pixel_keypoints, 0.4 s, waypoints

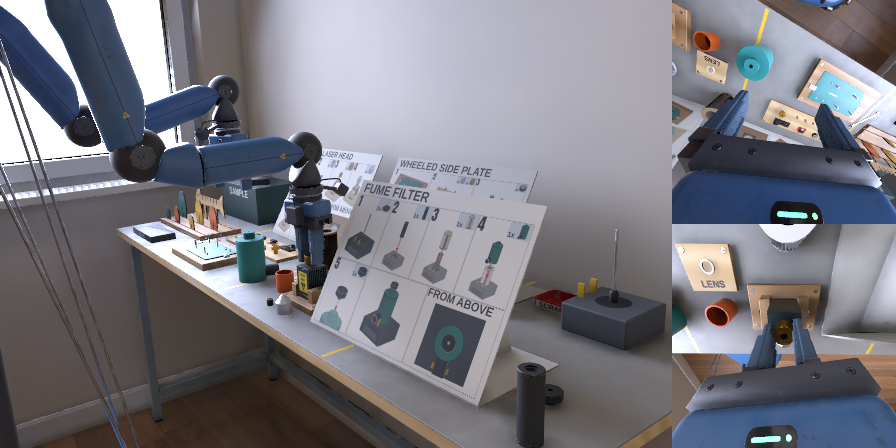R -53 69 1236, 6 97 23, 71 12 -69, 27. L -256 -100 1454, 6 97 23, -76 -11 65, 94. Base. Camera 1208, -5 -97 -23

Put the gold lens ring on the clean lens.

R470465500466545506483552494 L392366500 B500500500
